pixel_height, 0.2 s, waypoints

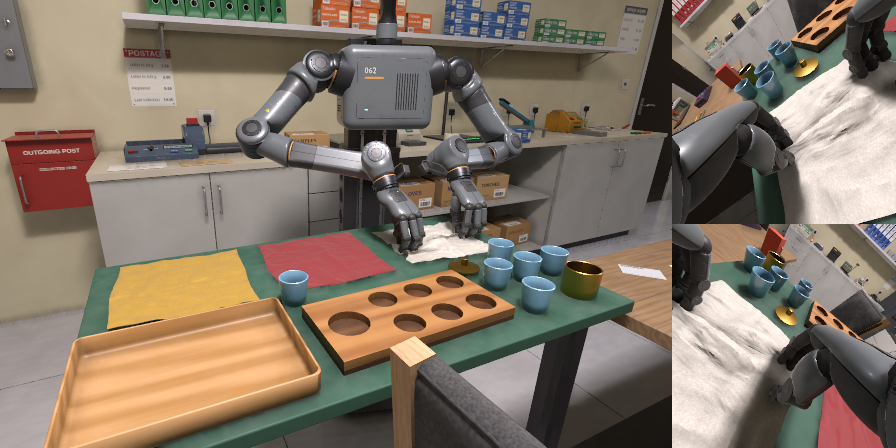R 175 364 893, 6 100 1, 46 -2 -89, 34, tips 17 21 124, 26 71 124, 6 72 125, -15 69 121. L 334 364 974, -4 100 -2, -36 0 93, 6, tips 16 -36 124, 24 -58 125, 6 -58 124, -14 -58 121. Base. Camera 381, 0 34 94, 100 -1 0

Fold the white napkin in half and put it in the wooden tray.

R406243014499500500485t501512498i500496499m500498499r500499500 L460231016500500500501t500500500i500500500m500499501r500500500
